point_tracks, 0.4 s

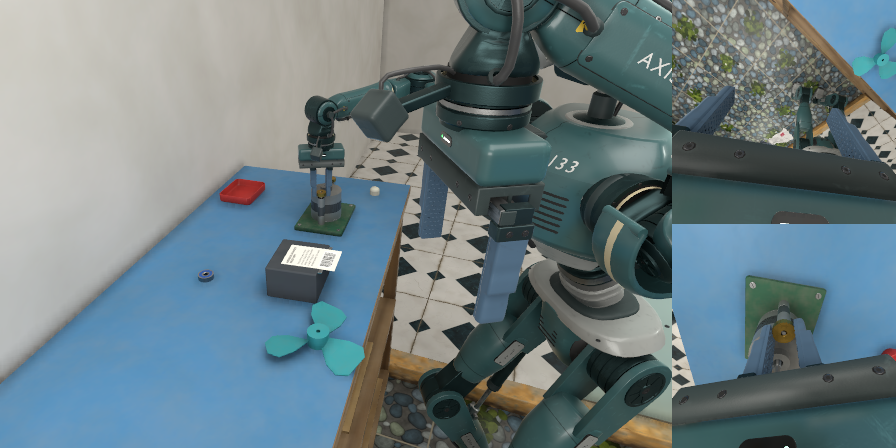R -38 -85 1218, -1 87 49, -99 5 -13, 24. L 101 30 395, -2 87 49, -19 -49 85, 110. Base. Camera 635, 1 -87 -49
0: (320.1, 145.5, 1.159)
1: (328.7, 189.6, 1.221)
2: (311.5, 190.4, 1.215)
10: (480.0, 118.2, 0.336)
11: (428.2, 221.5, 0.451)
12: (492.8, 309.3, 0.340)
base: (0.000, 0.000, 0.000)

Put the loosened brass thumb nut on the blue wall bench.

0: (320.4, 145.2, 1.158)
1: (322.2, 188.3, 1.225)
2: (318.7, 191.3, 1.209)
10: (480.4, 117.7, 0.336)
11: (428.4, 221.1, 0.451)
12: (493.1, 308.9, 0.340)
